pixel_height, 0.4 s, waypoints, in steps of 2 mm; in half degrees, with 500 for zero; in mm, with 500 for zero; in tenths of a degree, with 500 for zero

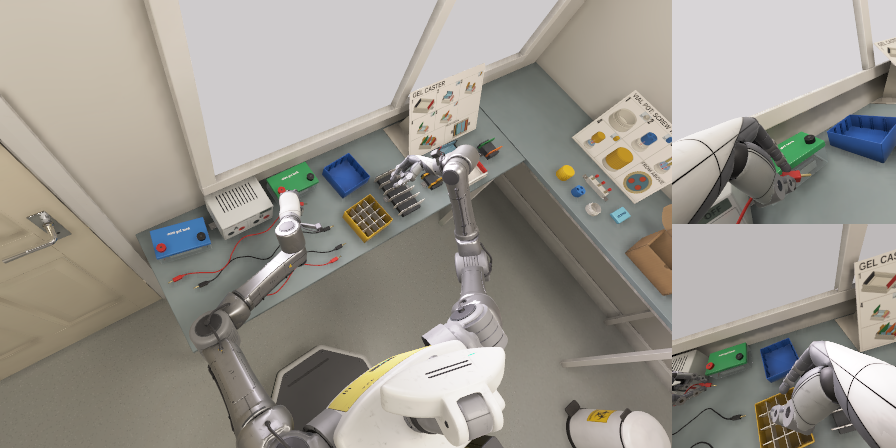R 390 1004 641, -59 70 -40, -13 41 90, 10, tips 15 32 134, 16 69 135, 7 47 80, -11 43 72. L 80 1146 600, 23 89 41, 30 33 -89, 0, tips 17 -38 133, 18 -61 135, 7 -48 68, -11 -46 60. Base. Camera 2029, 17 89 42, 98 -18 0

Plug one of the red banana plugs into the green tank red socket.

R395180512t499500500i499501500m500501500r500500500 L295196456509532540500t505464482i507534481m500500500r500501501 B500500500
